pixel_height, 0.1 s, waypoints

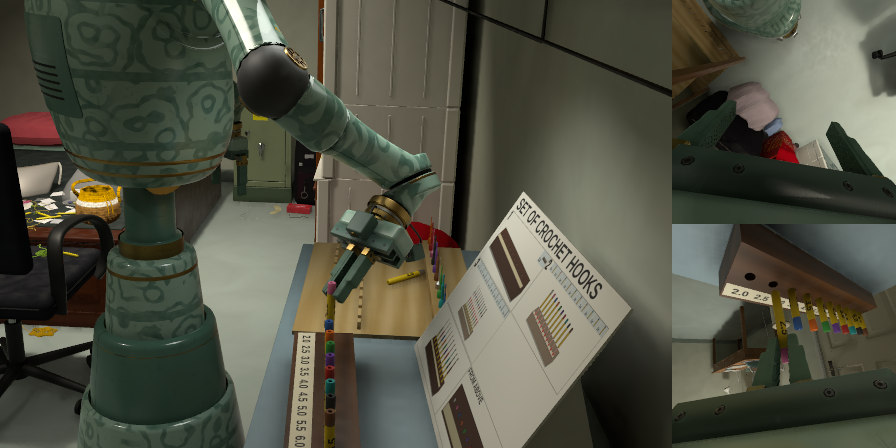R 11 430 1005, -53 66 -54, 72 1 -70, 11. L -247 482 1762, 0 100 0, -62 0 78, 110. Base. Camera 566, 1 31 95, 100 -2 0

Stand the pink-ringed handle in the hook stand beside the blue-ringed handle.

R335292132500502500489 L228183083 B500500500
